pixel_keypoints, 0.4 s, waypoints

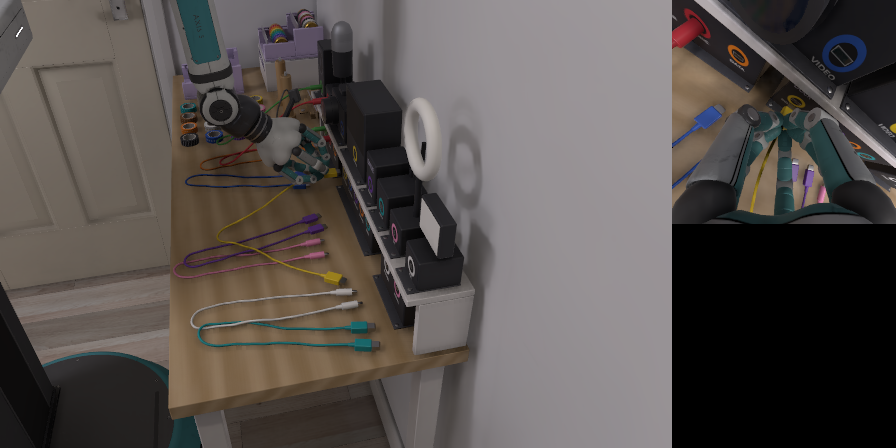R -32 -114 1174, 71 42 57, 7 76 -64, 10, tips 0 -13 145, 9 -3 144, 7 10 144, -7 12 144, -10 -4 144. Base. Camera 682, -2 -80 -60

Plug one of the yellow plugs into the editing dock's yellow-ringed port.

R441372500486411497486421502t500502499i498501499m499498498r501496498l502502499
